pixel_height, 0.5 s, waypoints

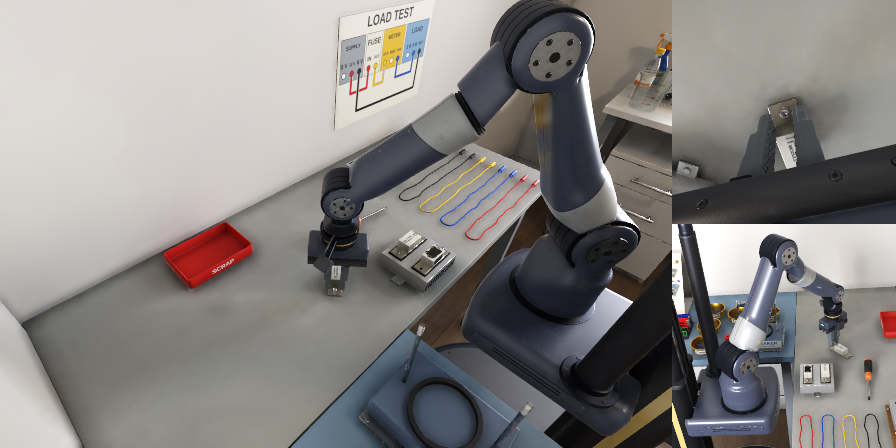R 26 600 512, -1 100 0, -100 -1 3, 18. Base. Camera 637, 3 65 76, 100 -5 0

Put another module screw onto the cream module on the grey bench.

R370248107500524500500 B500500500
